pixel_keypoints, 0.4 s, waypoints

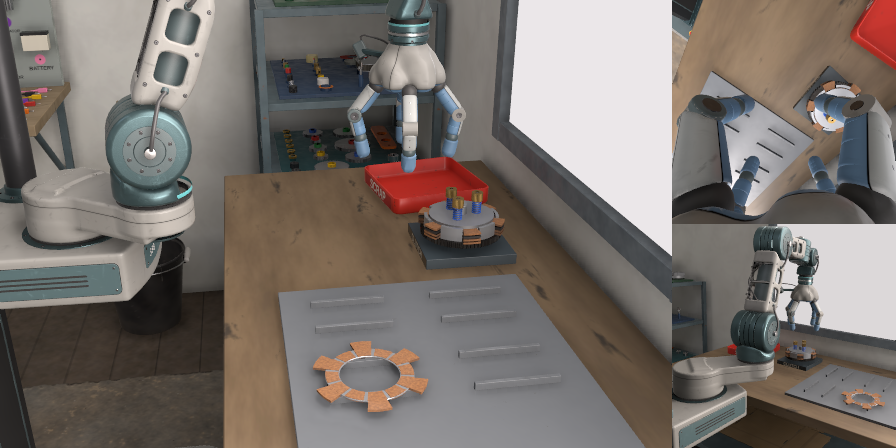R 106 -118 1166, 1 91 41, 100 0 -2, 109, tips 0 -63 157, 65 0 157, 0 65 157, -65 0 158. Base. Camera 582, -2 -91 -41

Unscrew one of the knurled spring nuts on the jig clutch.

R600281529568378567627410487t500499500i499500500m500499500r501500500 B500500500
